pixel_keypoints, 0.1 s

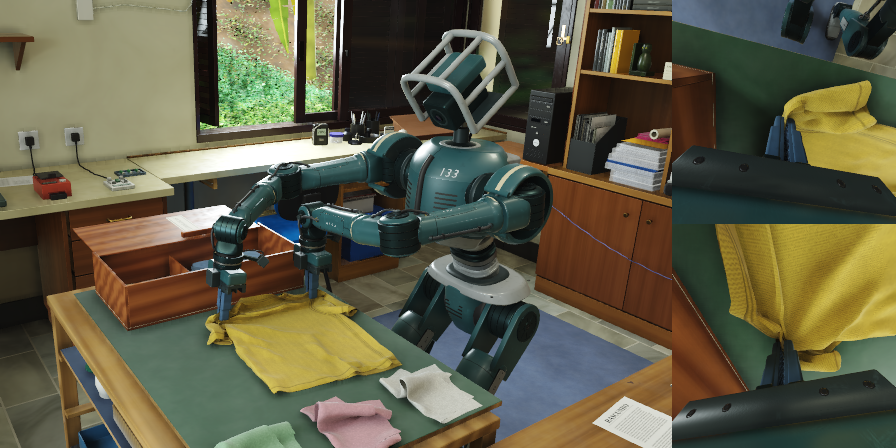R -266 212 1576, -13 96 26, 57 29 -77, 3. L -62 176 1711, -3 95 32, 57 28 -77, 3. Base. Camera 764, 3 -95 -32

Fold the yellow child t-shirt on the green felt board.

R389565502385634502388637505 L474539503475606505471603501
